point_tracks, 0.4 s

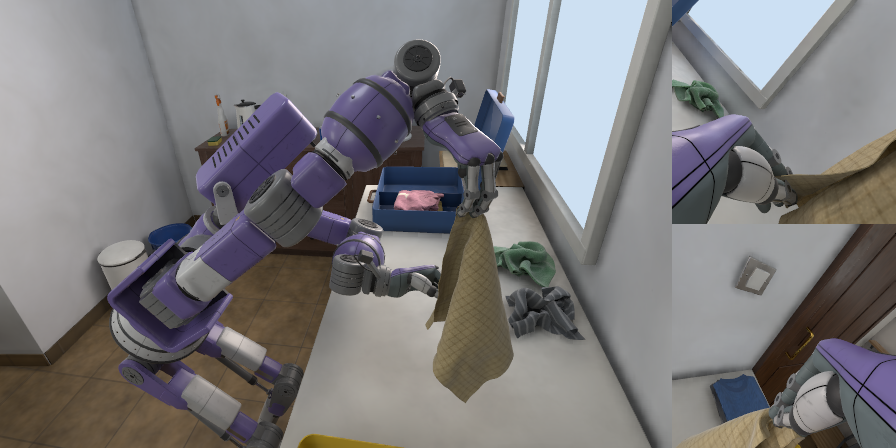R 209 -28 580, 14 91 38, 45 28 -85, 0, tips 14 46 124, 22 49 125, 6 54 126, -13 47 122. L 232 152 744, 67 52 -53, -74 40 -54, 0, tips 15 -43 125, 22 -53 126, 3 -47 125, -13 -47 121. Base. Camera 690, -7 -87 -49
0: (474.0, 123.0, 0.535)
1: (469.3, 202.6, 0.588)
2: (479.4, 205.8, 0.572)
3: (0.014, 0.046, 0.124)
4: (0.022, 0.049, 0.125)
5: (0.006, 0.054, 0.126)
6: (-0.013, 0.047, 0.122)
10: (407.7, 266.1, 0.807)
11: (452.9, 305.0, 0.738)
12: (458.8, 299.7, 0.749)
13: (0.015, -0.043, 0.125)
14: (0.022, -0.053, 0.126)
15: (0.003, -0.047, 0.125)
16: (-0.013, -0.047, 0.121)
base: (0.000, 0.000, 0.000)

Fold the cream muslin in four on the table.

0: (475.8, 121.0, 0.522)
1: (472.6, 201.2, 0.579)
2: (484.6, 203.7, 0.564)
3: (0.020, 0.081, 0.104)
4: (0.019, 0.028, 0.115)
5: (0.005, 0.040, 0.119)
10: (407.2, 243.7, 0.814)
11: (446.6, 287.1, 0.754)
12: (453.5, 281.8, 0.762)
13: (0.020, -0.084, 0.104)
14: (0.018, -0.027, 0.114)
15: (0.005, -0.038, 0.120)
16: (-0.013, -0.048, 0.122)
